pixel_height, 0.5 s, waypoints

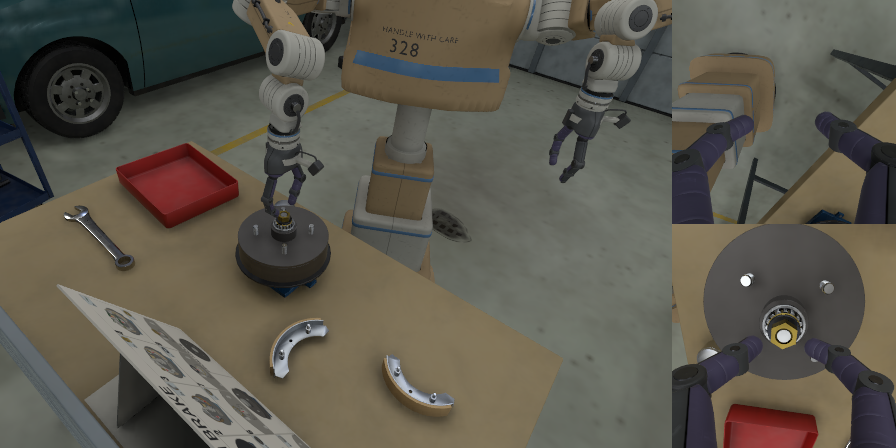R -62 561 701, 0 100 0, -58 0 -81, 34, tips 0 -26 146, 0 25 147. L 537 487 802, 0 100 0, -5 0 -100, 50, tips 0 34 145, 0 -33 146. Base. Camera 744, 5 65 76, 100 -8 0

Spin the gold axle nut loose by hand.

R283212161500508500501t500500500i500501500 L558167257t500501500i500500500 B500500500
